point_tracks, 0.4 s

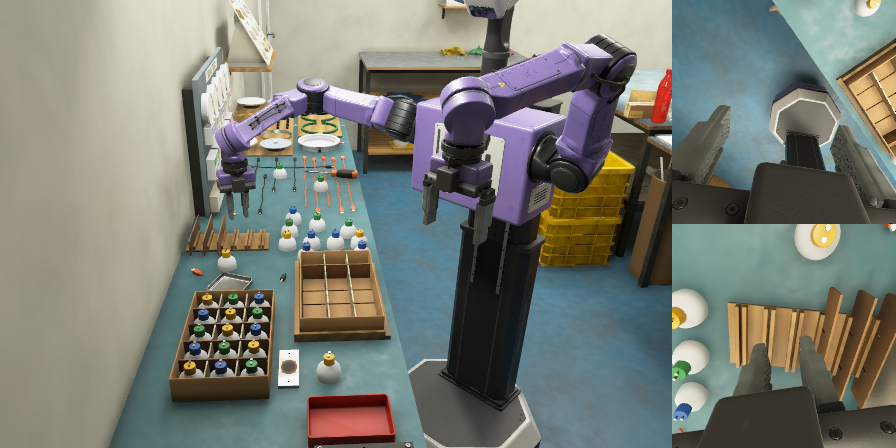R -266 -30 1565, -1 90 44, -94 14 -31, 29. L 205 3 995, -1 90 44, -70 -32 64, 94. Base. Camera 778, 1 -90 -44
0: (234.2, 170.5, 1.513)
1: (246.2, 210.6, 1.573)
2: (228.4, 213.1, 1.558)
10: (460.4, 159.4, 0.943)
11: (426.6, 214.8, 1.032)
12: (481.6, 235.9, 0.959)
base: (0.000, 0.000, 0.000)

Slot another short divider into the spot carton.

0: (215.5, 166.2, 1.544)
1: (227.8, 206.6, 1.599)
2: (210.1, 206.9, 1.595)
10: (460.3, 159.5, 0.942)
11: (426.6, 214.9, 1.032)
12: (481.6, 236.0, 0.959)
